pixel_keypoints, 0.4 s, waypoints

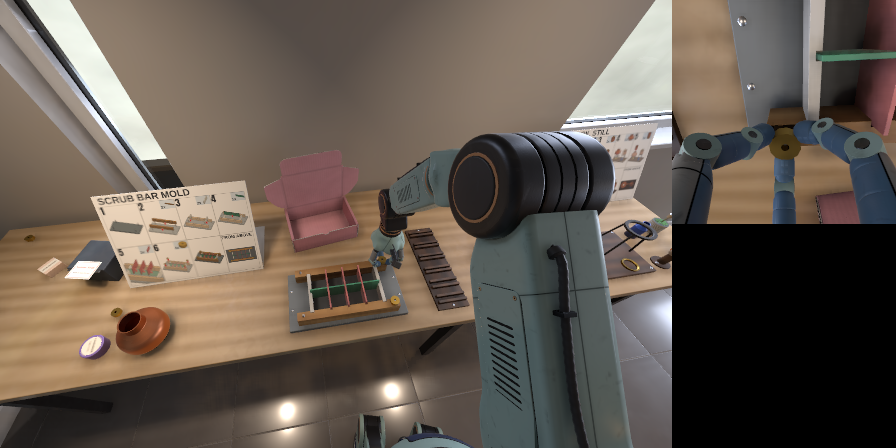R 147 112 786, 0 65 76, -92 -30 26, 20, tips 0 -18 146, 17 8 146, -14 9 146. Base. Head 8 50. Camera 746, 0 -64 -77

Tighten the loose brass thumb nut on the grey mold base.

R551516500546555497543546503t500510495i486496494m511493494 B500500500
